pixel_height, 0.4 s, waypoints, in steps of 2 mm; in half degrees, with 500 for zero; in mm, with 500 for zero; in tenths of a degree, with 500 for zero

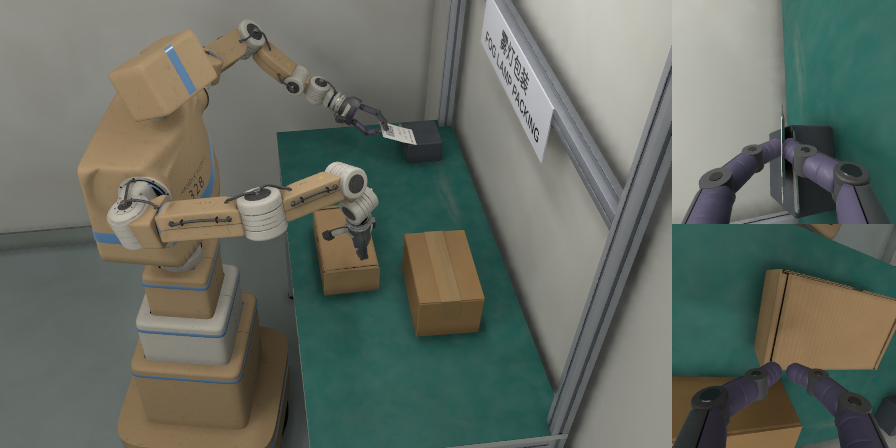R 45 1361 1335, 1 94 34, -29 -33 90, 3, tips 0 -10 146, 0 10 147. L 134 1424 1903, 85 34 -39, -39 92 -4, 0, tips 0 5 145, 0 -7 146. Base. Camera 2340, 0 69 72, 100 1 0

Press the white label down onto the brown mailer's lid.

R357247489500500500501t500500500i500500500 L374140470501501494500t500492496i500514493 B500500500
